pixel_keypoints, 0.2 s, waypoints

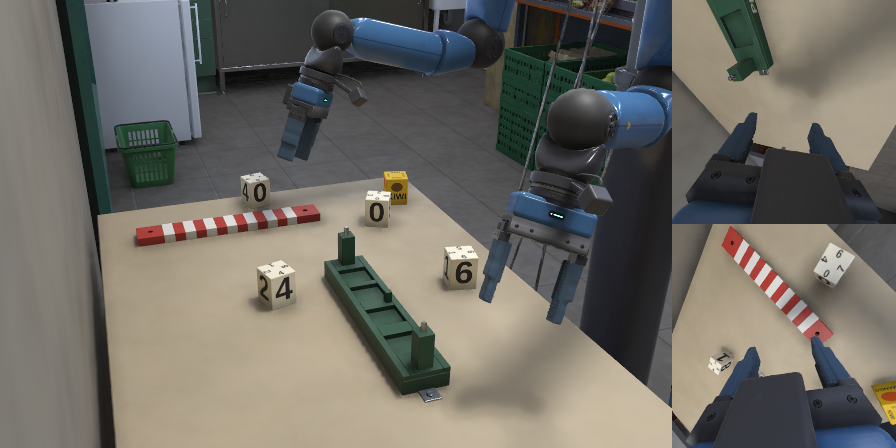R -75 -129 1313, -31 93 19, 27 -11 96, 74. L 219 92 852, -30 95 3, 95 30 1, 74. Base. Camera 579, -1 -91 -42

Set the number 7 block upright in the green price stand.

R468306532443399528446394528 L715470500721632500646597500 B500500500
